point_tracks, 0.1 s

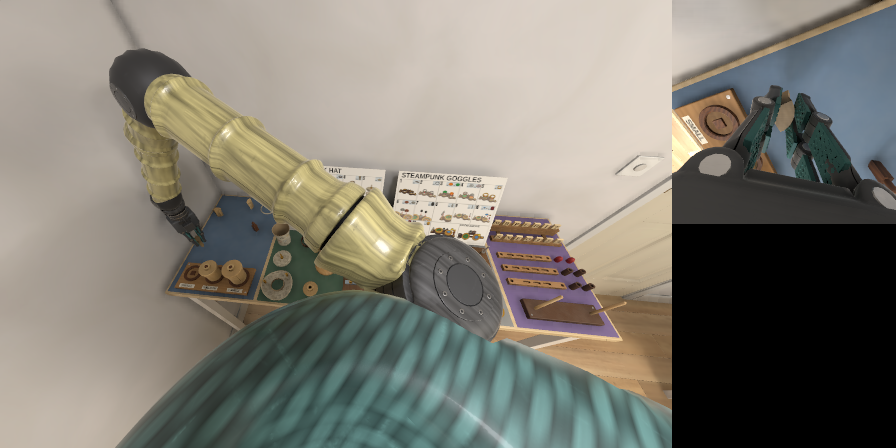R -572 59 923, -4 64 77, 67 -56 50, 17. Base. Camera 849, 0 -61 -79
0: (182.0, 218.2, 0.830)
1: (191.8, 239.9, 0.914)
2: (200.5, 234.6, 0.932)
base: (0.000, 0.000, 0.000)

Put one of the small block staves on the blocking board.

0: (175.9, 227.2, 0.802)
1: (188.1, 249.4, 0.883)
2: (194.5, 243.5, 0.902)
